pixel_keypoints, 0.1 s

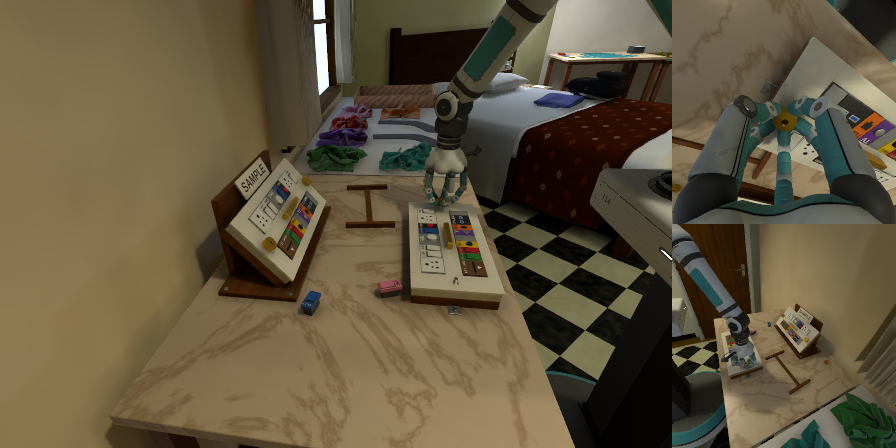R 291 -69 961, 4 86 51, -53 45 -72, 24, tips 0 -19 146, 20 -6 147, 13 17 147, -12 16 147, -18 -5 146. Base. Camera 1294, -5 -86 -51

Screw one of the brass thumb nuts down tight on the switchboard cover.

R609401501605459496602466507t501514492i480508488m488483488r514484488l517505490 B500500500
